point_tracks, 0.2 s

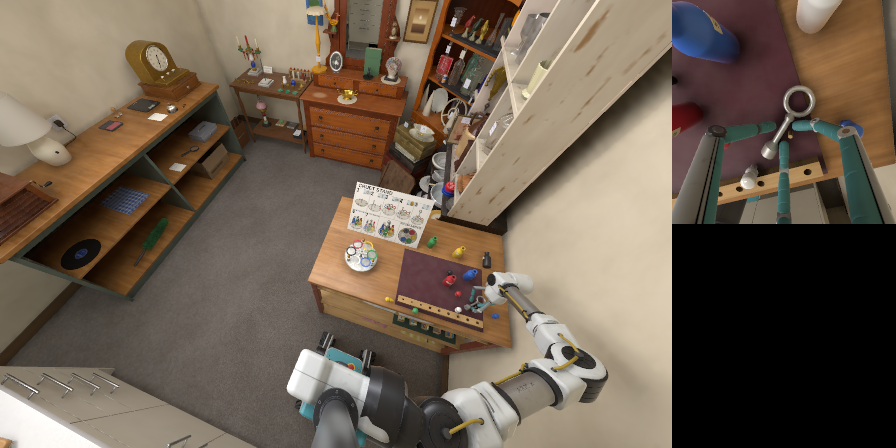R 685 398 1106, -6 57 82, 37 77 -51, 29, tips 0 -21 199, 18 11 199, -18 10 199. Base. Camera 1973, -1 -55 -84
0: (489.0, 296.2, 1.008)
1: (470.4, 298.9, 1.118)
2: (477.3, 308.4, 1.093)
3: (0.000, -0.021, 0.199)
4: (0.018, 0.011, 0.199)
5: (-0.018, 0.010, 0.199)
base: (0.000, 0.000, 0.000)

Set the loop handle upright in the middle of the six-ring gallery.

0: (488.2, 296.6, 1.012)
1: (469.8, 299.2, 1.123)
2: (476.6, 308.7, 1.098)
4: (0.019, 0.011, 0.199)
5: (-0.018, 0.011, 0.199)
